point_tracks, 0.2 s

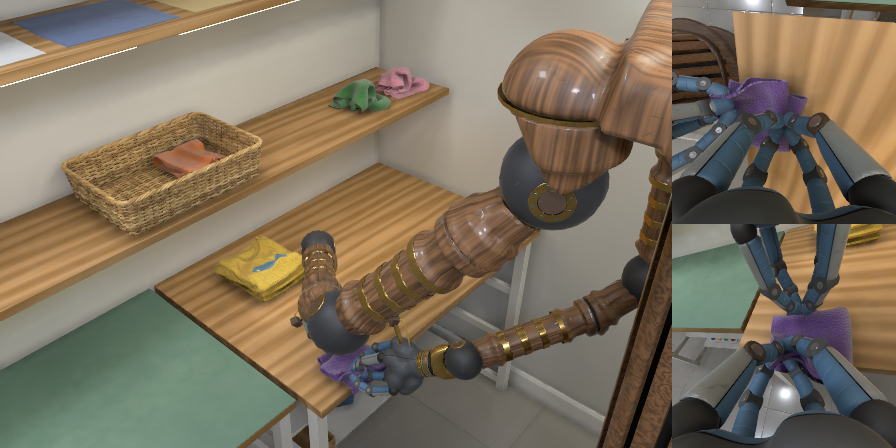R 54 347 1553, -78 20 59, 61 47 64, 1, tips 0 -6 179, 11 0 180, -6 14 180, -19 -1 180. L -5 302 1615, 13 88 47, -99 16 -3, 5, tips 0 12 181, 10 -1 179, -1 -12 181, -15 -2 179. Base. Camera 1196, -3 -83 -55
0: (399.4, 364.6, 1.482)
1: (354.9, 366.6, 1.547)
2: (359.9, 369.5, 1.560)
3: (0.000, -0.006, 0.179)
4: (0.011, 0.000, 0.180)
5: (-0.006, 0.014, 0.180)
6: (-0.019, -0.001, 0.180)
10: (326.7, 304.8, 1.559)
11: (328.2, 345.0, 1.615)
12: (338.1, 343.4, 1.615)
13: (0.000, 0.012, 0.181)
14: (0.010, -0.001, 0.179)
15: (-0.001, -0.012, 0.181)
16: (-0.015, -0.002, 0.179)
base: (0.000, 0.000, 0.000)

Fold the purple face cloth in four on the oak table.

0: (399.4, 364.6, 1.482)
1: (354.9, 366.7, 1.547)
2: (359.8, 369.4, 1.560)
3: (0.000, 0.013, 0.167)
4: (-0.018, 0.000, 0.160)
5: (0.000, -0.014, 0.161)
6: (0.011, 0.000, 0.162)
10: (325.6, 304.7, 1.558)
11: (324.7, 345.5, 1.612)
12: (340.0, 342.9, 1.613)
13: (0.000, 0.023, 0.180)
14: (0.021, 0.001, 0.179)
15: (0.000, -0.021, 0.180)
16: (-0.021, -0.003, 0.179)
